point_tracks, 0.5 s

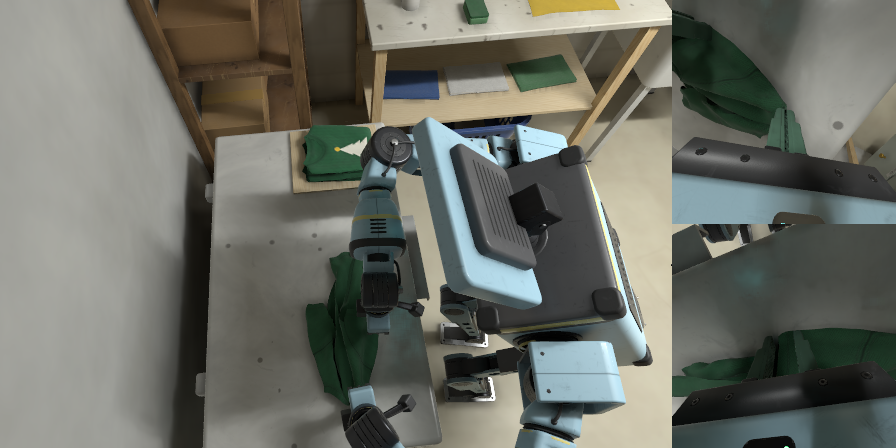R 94 229 1096, 4 47 88, 2 88 -47, 27. L 51 386 990, -5 12 99, 18 98 -11, 2. Base. Camera 1940, -3 -48 -88
0: (376.4, 303.0, 0.991)
1: (373.6, 309.3, 1.107)
2: (374.9, 328.7, 1.085)
10: (365.2, 419.3, 0.870)
11: (359.7, 407.4, 0.988)
12: (357.8, 397.0, 0.991)
base: (0.000, 0.000, 0.000)

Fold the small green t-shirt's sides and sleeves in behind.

0: (376.4, 306.2, 0.988)
1: (373.7, 313.5, 1.104)
2: (374.7, 330.3, 1.084)
10: (365.3, 419.2, 0.871)
11: (359.7, 406.9, 0.989)
12: (357.9, 397.4, 0.991)
